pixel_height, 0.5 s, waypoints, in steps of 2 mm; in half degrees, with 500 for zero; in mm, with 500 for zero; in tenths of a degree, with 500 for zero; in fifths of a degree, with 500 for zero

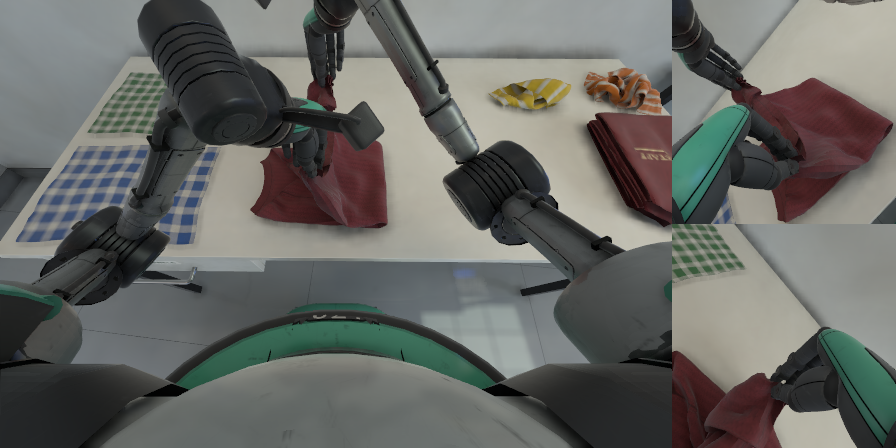R -33 287 477, 0 100 0, -29 0 96, 0, tips 15 39 125, 22 52 126, 2 51 126, -13 47 122, -27 49 109. L -38 286 242, -1 100 0, -31 -1 -95, 0, tips 17 -39 125, 22 -53 126, 8 -51 126, -13 -47 122, -28 -49 110. Base. Head 0 57. Camera 1279, 0 90 43, 100 0 0

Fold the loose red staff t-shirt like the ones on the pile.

R319076496500501500500t506538480i497477490m504488493r500501500l500500500 L312166496499499500500t503462480i497521490m497511494r500500500l500500500 B500500500 E500500
